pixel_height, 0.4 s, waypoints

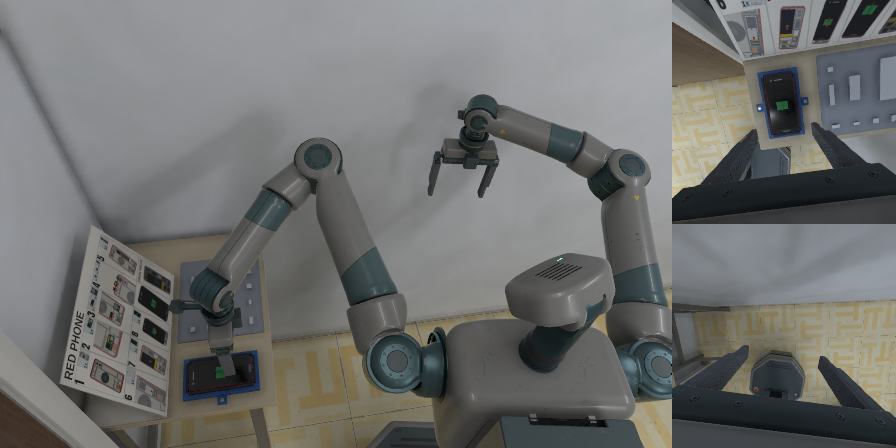R 371 936 933, 0 100 0, 100 0 -2, 128. L -210 1081 521, 0 100 0, -17 0 99, 100. Base. Camera 1225, 3 76 65, 100 -4 0

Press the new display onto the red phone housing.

R455190289500500500500 L224354114500500500440 B500500500
